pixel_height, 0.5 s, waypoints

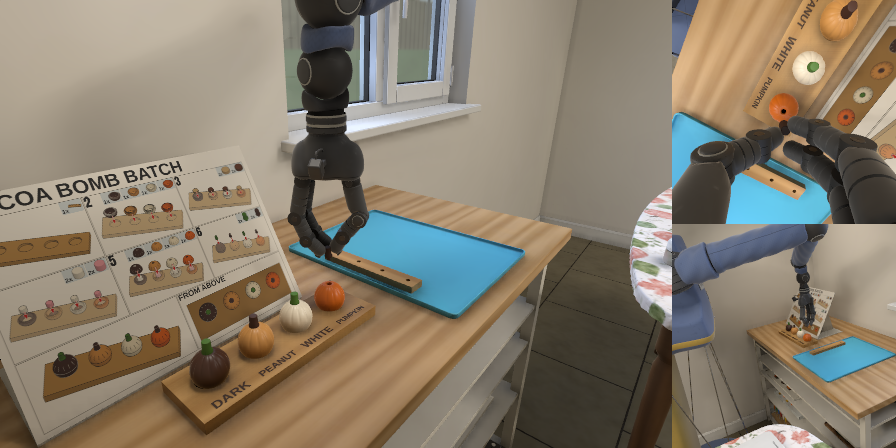R -15 283 630, 0 100 1, -97 0 25, 1, tips 0 -12 177, 15 13 179, -15 10 178. Base. Camera 415, -1 37 93, 100 1 0

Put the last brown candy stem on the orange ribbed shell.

R328248120499500500499t500502499i500496499m500500500 B500500500
